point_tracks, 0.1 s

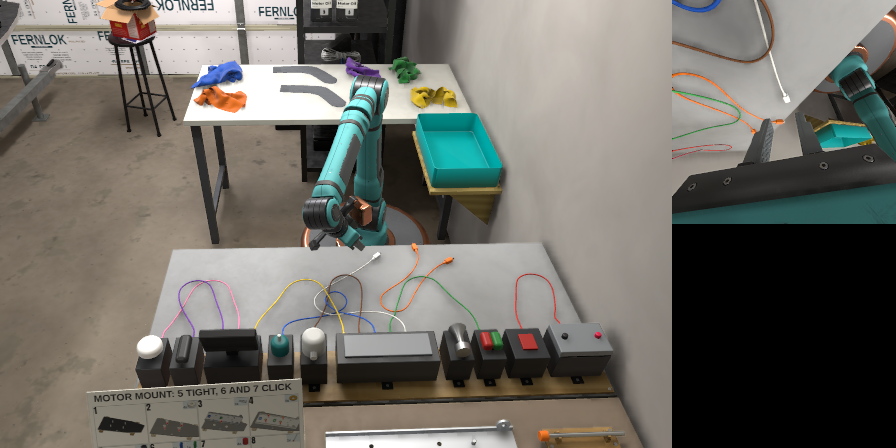R 61 57 1614, 45 38 81, -63 -51 59, 32. Camera 1209, 1 -76 -65
0: (337.6, 227.0, 1.517)
1: (361.0, 246.6, 1.599)
2: (349.6, 237.4, 1.629)

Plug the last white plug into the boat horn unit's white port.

0: (339.0, 226.5, 1.519)
1: (362.3, 246.0, 1.601)
2: (350.9, 236.8, 1.632)
